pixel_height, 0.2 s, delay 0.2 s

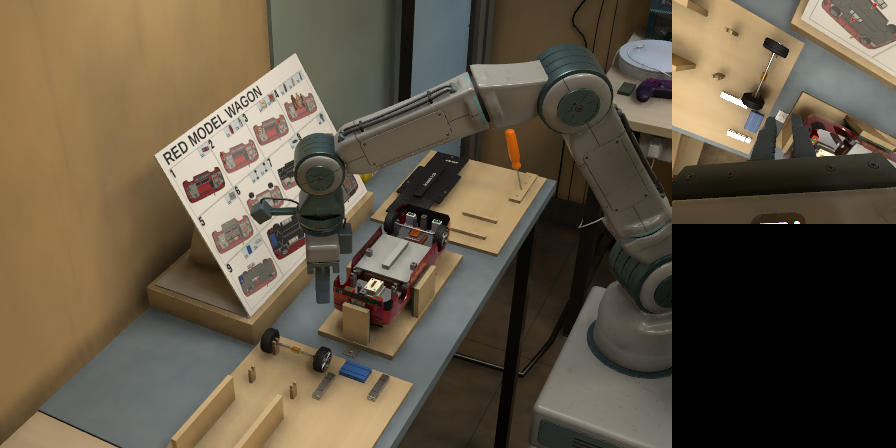R -34 860 1071, 0 100 0, -6 0 100, 18. Camera 983, -1 57 82, 100 2 0

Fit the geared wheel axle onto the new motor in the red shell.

R295330069499561500500
